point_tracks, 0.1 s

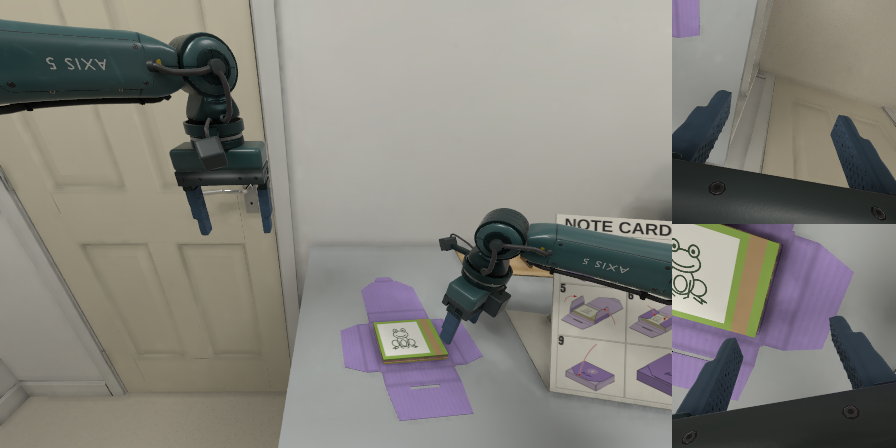R 233 190 501, -4 85 53, 82 -27 50, 71. L -152 1 410, 0 86 51, -100 3 -6, 82. Base. Camera 458, 0 -89 -45
0: (480.5, 277.1, 0.438)
1: (444.1, 336.2, 0.479)
2: (472.9, 313.6, 0.524)
10: (218.3, 144.4, 0.349)
11: (201.4, 224.8, 0.407)
12: (269.1, 222.5, 0.413)
base: (0.000, 0.000, 0.000)

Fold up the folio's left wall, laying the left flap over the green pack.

0: (493.2, 286.4, 0.431)
1: (451.1, 331.4, 0.496)
2: (478.4, 320.1, 0.519)
10: (249.0, 181.8, 0.355)
11: (241.1, 251.6, 0.422)
12: (284.7, 249.4, 0.426)
